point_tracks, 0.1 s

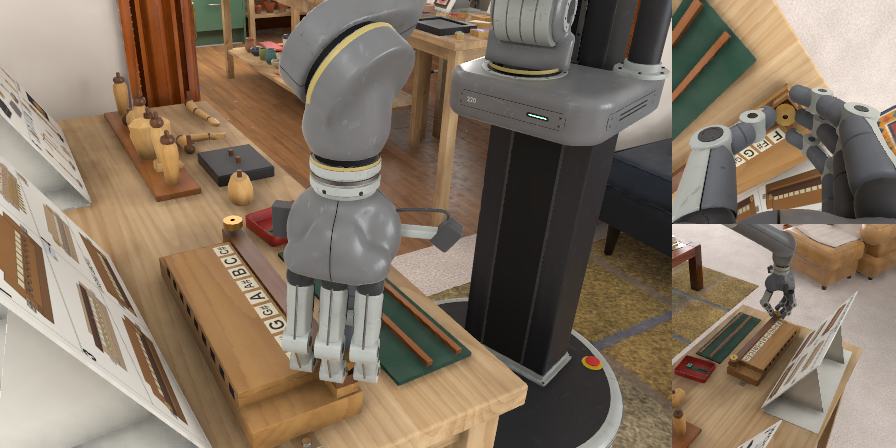R 6 121 606, -1 88 48, -22 46 -86, 21, tips 0 -21 175, 30 14 176, 0 23 178, -30 14 176. Camera 476, 1 -88 -48
0: (343.1, 240.6, 0.549)
1: (345.5, 332.9, 0.624)
2: (336.9, 359.3, 0.589)
3: (0.000, -0.021, 0.175)
4: (0.030, 0.014, 0.176)
5: (0.000, 0.023, 0.178)
6: (-0.030, 0.014, 0.176)

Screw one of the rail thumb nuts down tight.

0: (343.9, 241.5, 0.547)
1: (349.2, 339.9, 0.614)
2: (333.2, 353.4, 0.596)
3: (0.000, -0.012, 0.172)
4: (0.030, 0.015, 0.176)
5: (0.000, 0.014, 0.175)
